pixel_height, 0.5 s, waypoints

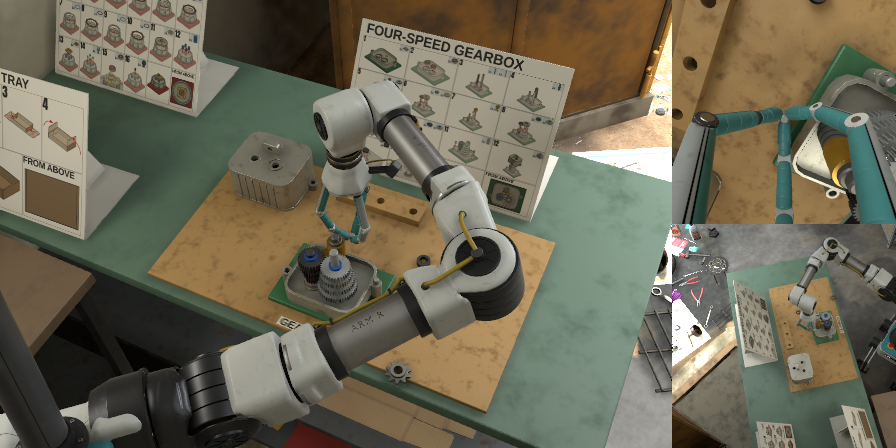R -46 1099 892, 1 100 0, -50 0 -87, 5, tips 0 -9 199, 8 5 199, -8 5 199. Base. Camera 1157, -5 77 64, 100 7 0

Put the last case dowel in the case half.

R321213152500523500495t500505498i492496497m508495497 B500500500
